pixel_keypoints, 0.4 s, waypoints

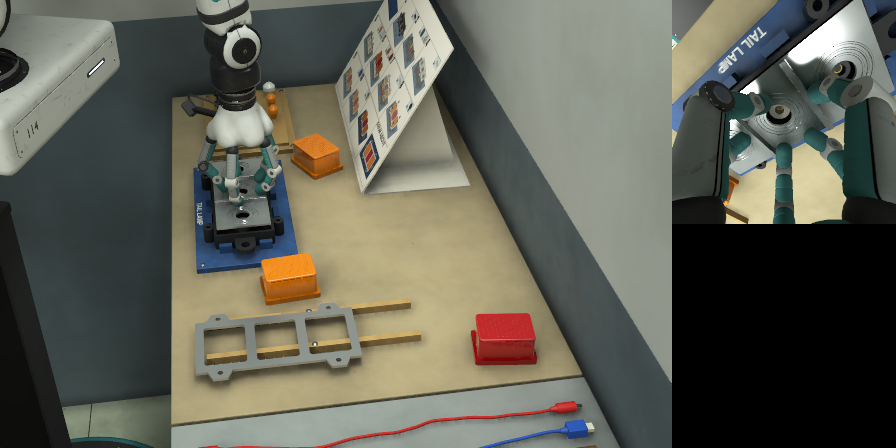R -152 -68 1589, 2 82 57, 99 -8 9, 45, tips 0 -33 145, 44 -12 146, 17 24 143, -17 23 143, -45 -12 146. Base. Camera 901, -3 -82 -57

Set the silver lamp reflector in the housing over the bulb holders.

R403349503391445503427441502t500500500i488501498m500500500r499500501l512501498
